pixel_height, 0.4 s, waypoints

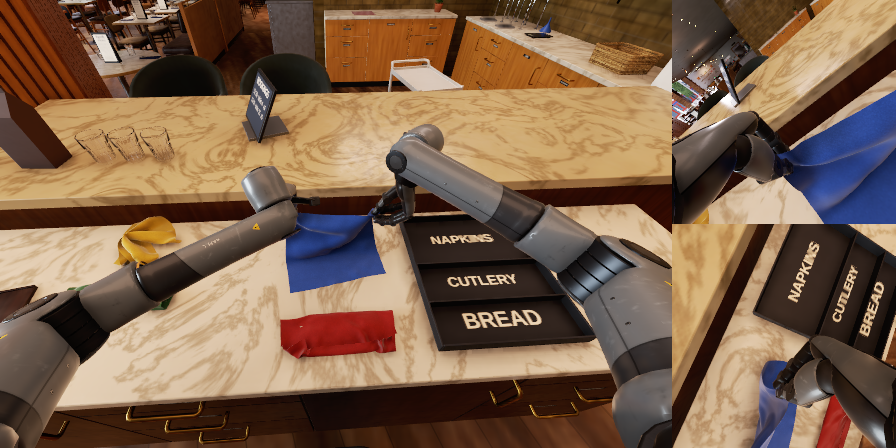R 112 489 517, -69 70 14, 69 71 -16, 0, tips 14 42 124, 24 48 124, 6 51 126, -13 48 121. L -119 498 510, 0 100 7, 6 7 -100, 0, tips 16 -41 124, 24 -52 125, 6 -49 126, -13 -48 121. Base. Head -3 46. Camera 644, 0 72 70, 100 0 0

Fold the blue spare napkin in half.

R375212127500504500500t506529486i498483492m500488494r500500500 L292216118504500500500t505471486i498519491m500510494r500500500 B500500500 E501501
